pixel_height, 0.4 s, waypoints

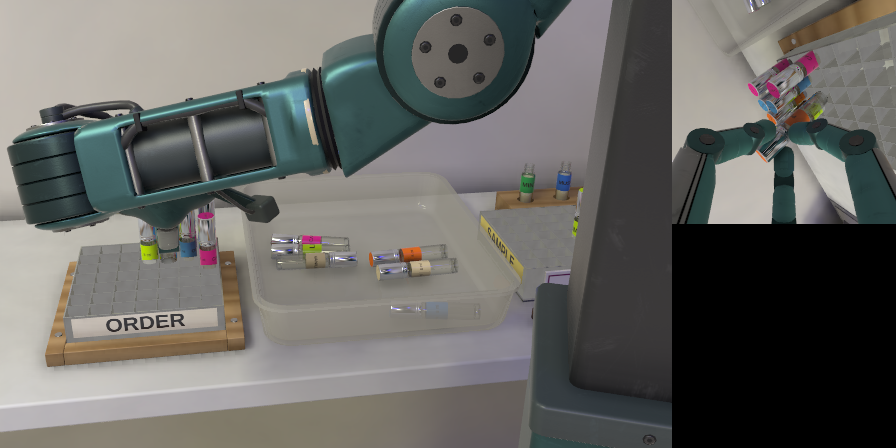R -163 316 708, -18 62 76, -76 41 -51, 15, tips 0 -17 152, 12 7 150, -15 9 152. Base. Camera 427, 0 43 90, 100 -1 0

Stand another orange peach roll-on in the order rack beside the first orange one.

R162203110500500500485t500503499i499500499m504497498
